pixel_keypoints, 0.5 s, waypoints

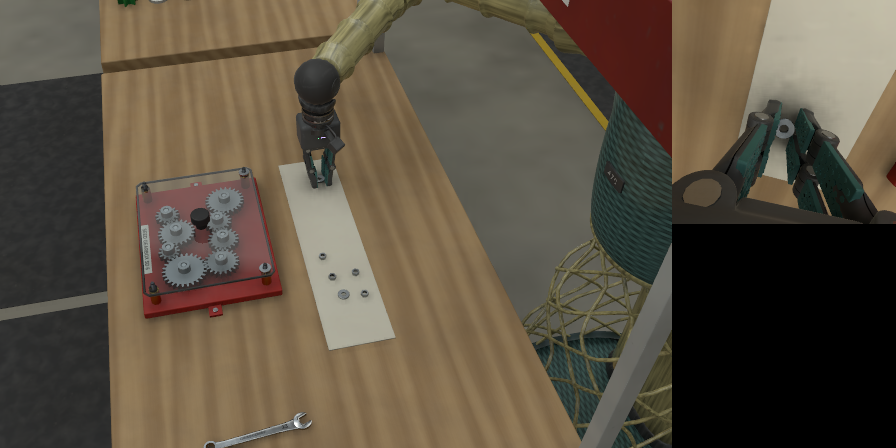R -35 -107 1619, 0 71 71, -97 17 -17, 18. Base. Camera 1090, 0 -71 -71

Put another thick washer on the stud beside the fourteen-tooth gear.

R476331480485399480471402481 B500500500
